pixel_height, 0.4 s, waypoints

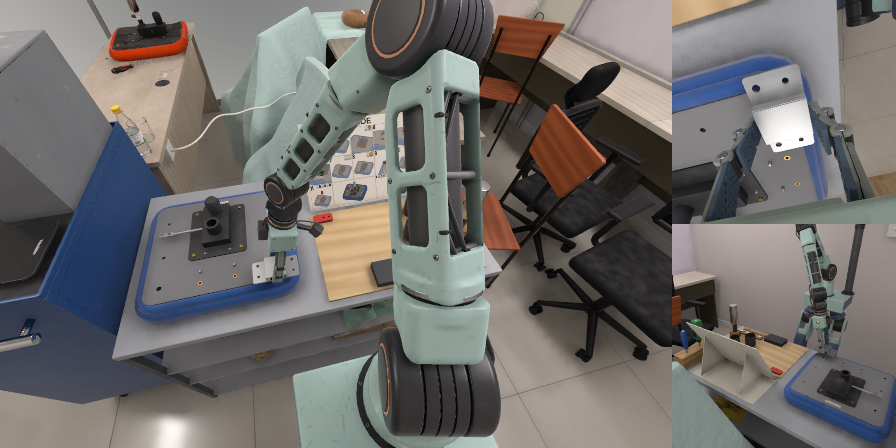R -160 656 385, -23 97 -6, 24 0 -97, 63. Base. Camera 773, 0 78 62, 100 0 0

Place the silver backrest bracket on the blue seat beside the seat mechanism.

R227263123500500501490 B500500500
